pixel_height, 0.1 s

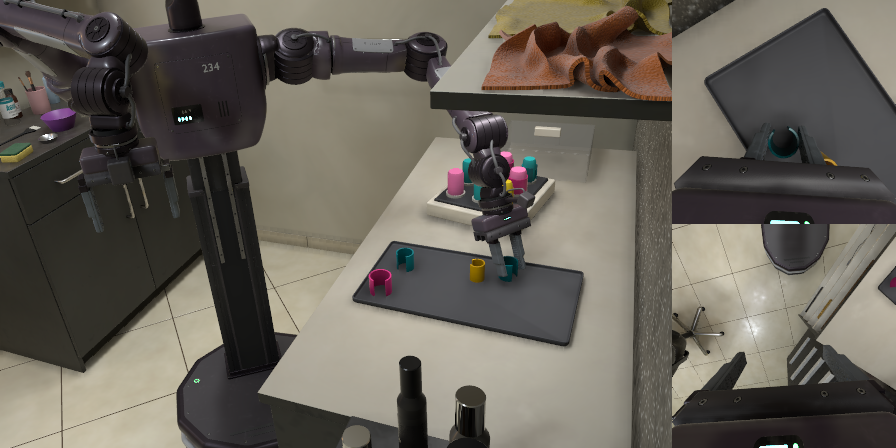R -363 452 875, 0 100 0, 97 0 24, 110. L 301 746 1077, 18 92 -34, -89 0 -45, 39. Base. Camera 780, -4 49 87, 100 9 0

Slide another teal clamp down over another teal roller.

R136215328500500500500 L511253067500500500496 B500500500
